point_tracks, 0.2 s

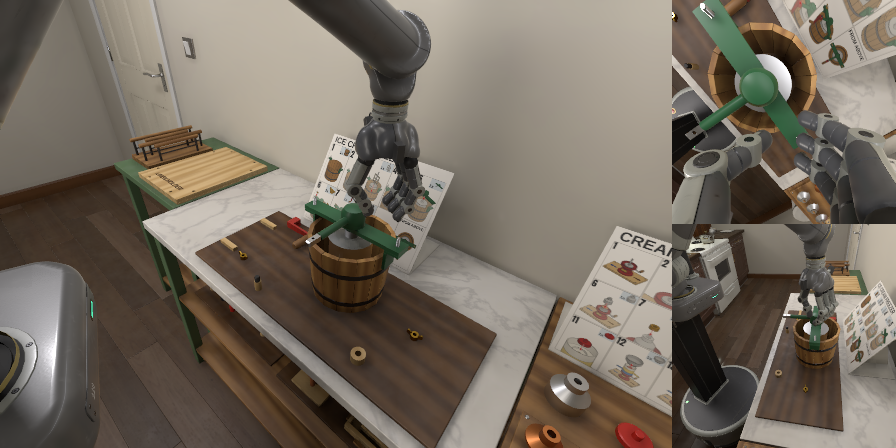R 91 -39 658, 0 81 58, 97 -13 18, 30, tips 0 -27 176, 30 25 178, 0 26 178, -30 25 178. Base. Camera 627, 4 -82 -56
0: (385.2, 147.4, 0.588)
1: (368.1, 205.1, 0.654)
2: (391.5, 202.2, 0.663)
3: (0.000, -0.027, 0.176)
4: (0.030, 0.025, 0.178)
5: (0.000, 0.026, 0.178)
6: (-0.030, 0.025, 0.178)
base: (0.000, 0.000, 0.000)

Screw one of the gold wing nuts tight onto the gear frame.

0: (390.0, 150.5, 0.583)
1: (372.0, 206.6, 0.654)
2: (397.0, 207.6, 0.650)
4: (0.030, 0.026, 0.179)
6: (-0.030, 0.026, 0.179)
